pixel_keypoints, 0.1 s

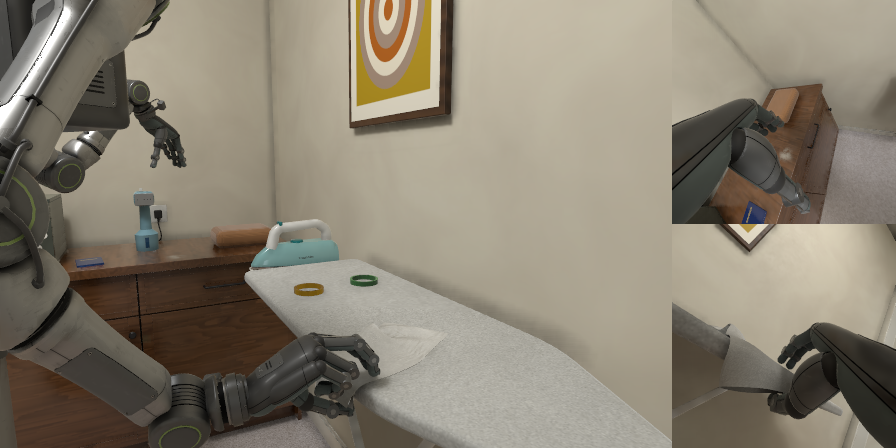R 29 239 659, 83 46 33, 48 -88 2, 52, tips 18 21 148, 28 90 149, 7 90 149, -12 48 79, -25 46 71. L -561 -204 1496, 1 99 15, -35 14 -92, 114, tips 18 13 147, 25 -124 148, 5 -124 149, -15 -125 145, -33 -123 122. Camera 1205, -1 -99 -15

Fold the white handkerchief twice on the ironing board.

R445694496505766496525709496t500504500i500495500m500495500r500500500l500499500 L330354500318408500346408500
